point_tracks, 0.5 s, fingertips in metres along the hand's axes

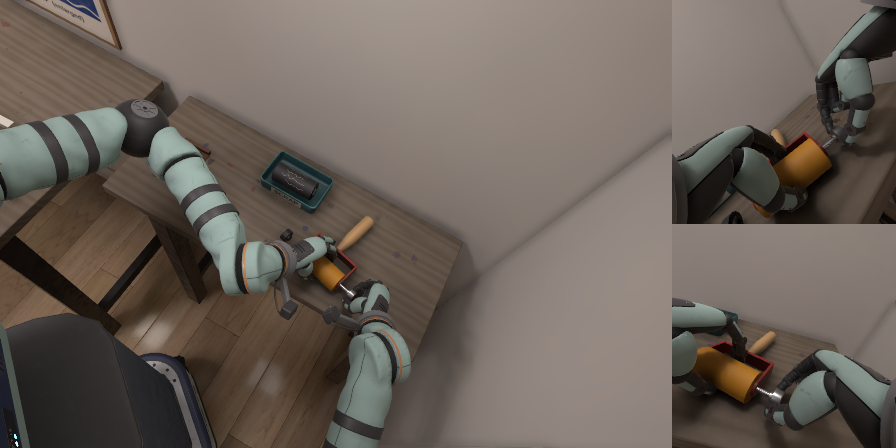R 31 129 810, -50 5 87, 67 -62 42, 10, tips 13 23 104, 13 54 105, 6 38 53. L -28 79 827, 18 41 89, -69 70 -19, 35, tips 13 -14 104, 17 -62 105, 3 -62 105. Base. Camera 1616, 15 -44 -89
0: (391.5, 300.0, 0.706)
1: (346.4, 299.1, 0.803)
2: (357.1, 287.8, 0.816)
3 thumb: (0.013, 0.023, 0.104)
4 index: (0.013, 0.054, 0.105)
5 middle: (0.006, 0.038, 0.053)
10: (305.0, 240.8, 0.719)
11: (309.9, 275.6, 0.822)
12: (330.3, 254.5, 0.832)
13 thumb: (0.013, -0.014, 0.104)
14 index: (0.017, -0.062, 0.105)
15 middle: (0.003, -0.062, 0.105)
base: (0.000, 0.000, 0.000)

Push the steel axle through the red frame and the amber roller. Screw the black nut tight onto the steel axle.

0: (388.6, 297.8, 0.707)
1: (345.8, 295.2, 0.807)
2: (352.9, 287.8, 0.816)
3 thumb: (0.014, 0.034, 0.101)
4 index: (0.015, 0.044, 0.102)
10: (305.1, 240.8, 0.719)
11: (312.7, 272.7, 0.823)
12: (327.7, 257.4, 0.830)
13 thumb: (0.014, -0.025, 0.102)
14 index: (0.017, -0.055, 0.104)
15 middle: (0.004, -0.058, 0.104)
